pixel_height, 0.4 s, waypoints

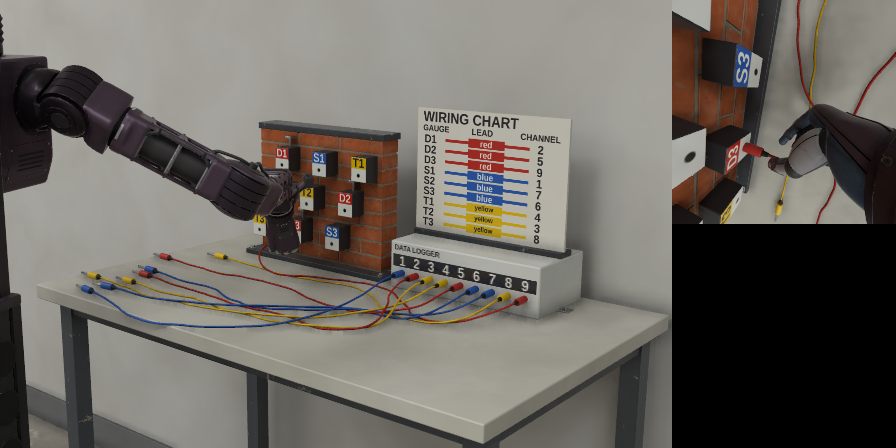R -111 490 2058, -20 35 92, 33 90 -27, 11, tips 12 22 105, 13 56 105, 5 36 62, -8 34 55, -18 33 50. Base. Camera 561, 0 22 98, 100 0 0

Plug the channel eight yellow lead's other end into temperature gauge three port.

R269234085502474477501t501500499i500501500m500500500r500499501l501499500 B500500500
